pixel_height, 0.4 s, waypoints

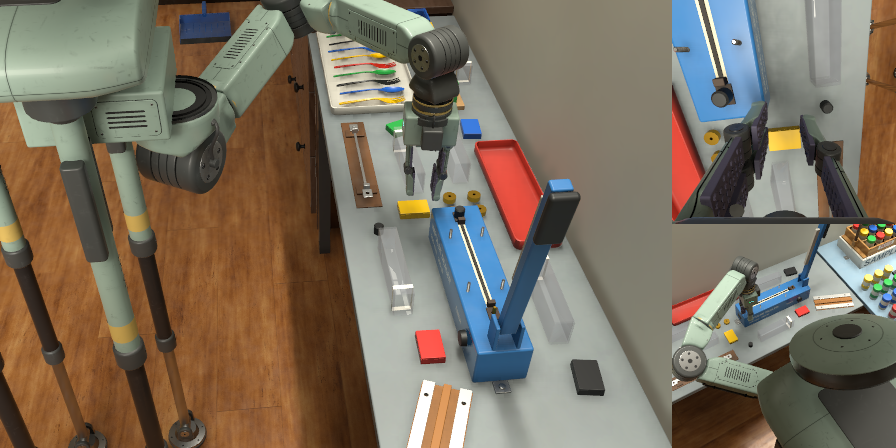R 154 793 1018, -1 100 -2, -100 -1 1, 30. Base. Camera 921, 0 66 76, 100 -1 0

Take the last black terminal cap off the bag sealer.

R459193121502487499500 B500499500
